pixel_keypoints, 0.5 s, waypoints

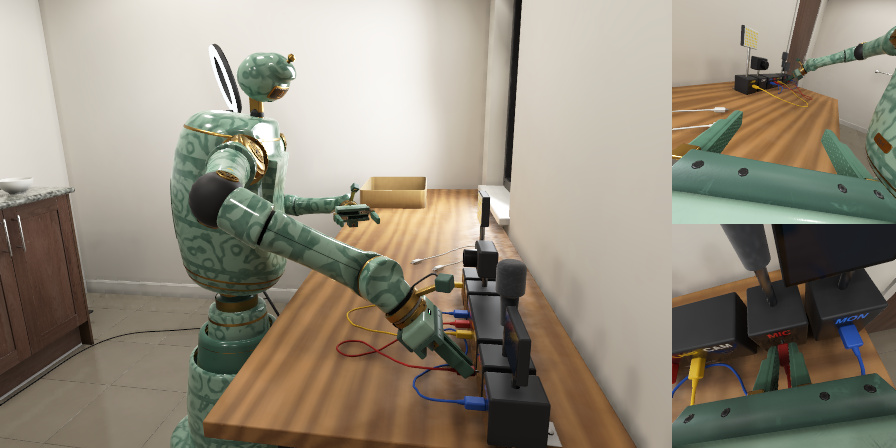R 212 234 767, 71 70 3, -19 24 -95, 15. L 76 -8 1497, 21 30 -93, -98 8 -20, 110. Base. Camera 468, -3 -97 -24

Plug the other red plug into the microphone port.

R584637496634707488635716506 L514480500 B500500499
